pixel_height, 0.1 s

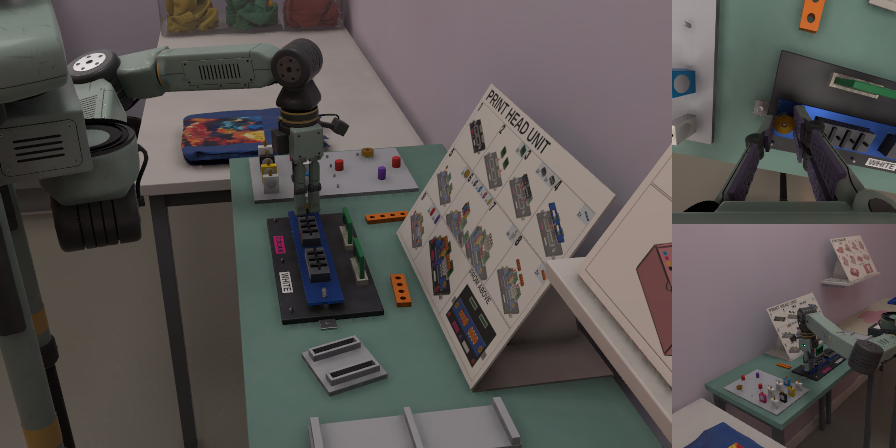R -65 592 1202, 1 100 0, 38 0 -92, 24. Base. Camera 644, -1 47 88, 100 1 0

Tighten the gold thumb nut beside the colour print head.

R301200052500557500491 B500500500
